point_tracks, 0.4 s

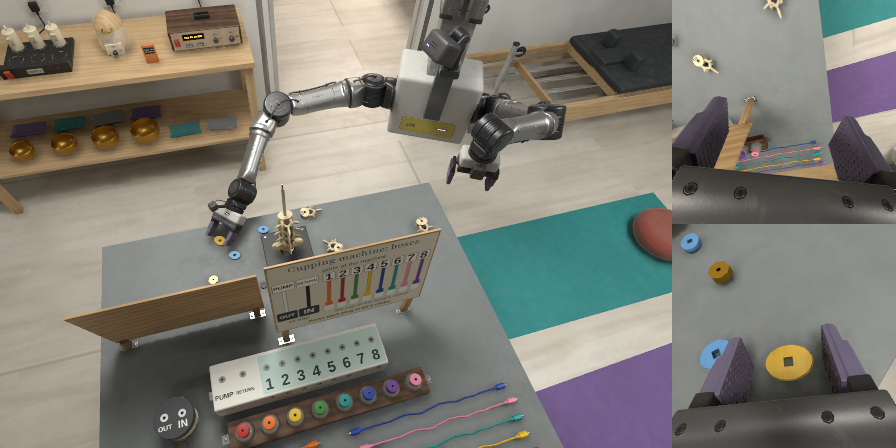R -395 45 1409, -46 89 1, -86 -45 23, 64. L 362 -121 1133, -5 54 84, 98 18 -5, 94. Base. Camera 1258, 5 -54 -84
0: (234.4, 204.8, 1.408)
1: (228.3, 242.0, 1.399)
2: (208.5, 230.7, 1.419)
10: (483.2, 148.2, 1.032)
11: (488.6, 182.4, 1.130)
12: (446.8, 175.0, 1.136)
base: (0.000, 0.000, 0.000)

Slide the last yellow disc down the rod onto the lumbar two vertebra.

0: (234.3, 206.4, 1.412)
1: (224.6, 241.4, 1.408)
2: (212.0, 234.2, 1.420)
10: (483.3, 148.2, 1.032)
11: (488.6, 182.4, 1.130)
12: (446.8, 175.0, 1.136)
